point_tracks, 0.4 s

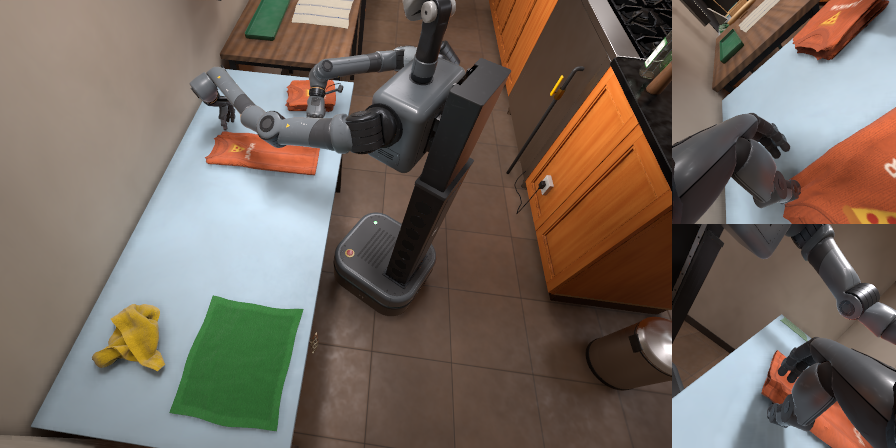R -72 -365 1409, -6 81 58, -11 58 -81, 43, tips 16 17 124, 26 76 125, 6 76 125, -15 76 121. L -439 -411 1425, -5 69 72, -12 71 -69, 43, tips 16 -17 123, 26 -77 125, 6 -77 124, -15 -77 121. Base. Camera 1841, 2 -54 -84
0: (317.9, 101.7, 1.339)
1: (318.1, 129.2, 1.435)
2: (315.8, 134.9, 1.384)
3: (0.016, 0.017, 0.124)
4: (0.026, 0.076, 0.125)
5: (0.006, 0.076, 0.125)
6: (-0.015, 0.076, 0.121)
10: (221.2, 93.2, 1.339)
11: (224.1, 125.7, 1.403)
12: (229.3, 117.7, 1.447)
13: (0.016, -0.017, 0.123)
14: (0.026, -0.077, 0.125)
15: (0.006, -0.077, 0.124)
16: (-0.015, -0.077, 0.121)
base: (0.000, 0.000, 0.000)

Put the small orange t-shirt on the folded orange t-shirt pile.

0: (317.0, 92.4, 1.283)
1: (318.2, 117.5, 1.394)
2: (315.4, 126.7, 1.344)
3: (0.016, 0.012, 0.124)
4: (0.026, 0.081, 0.125)
5: (0.006, 0.082, 0.125)
6: (-0.015, 0.082, 0.121)
10: (216.4, 84.0, 1.287)
11: (221.0, 117.4, 1.363)
12: (226.6, 106.1, 1.405)
13: (0.017, -0.012, 0.123)
14: (0.026, -0.082, 0.125)
15: (0.006, -0.082, 0.124)
16: (-0.015, -0.082, 0.121)
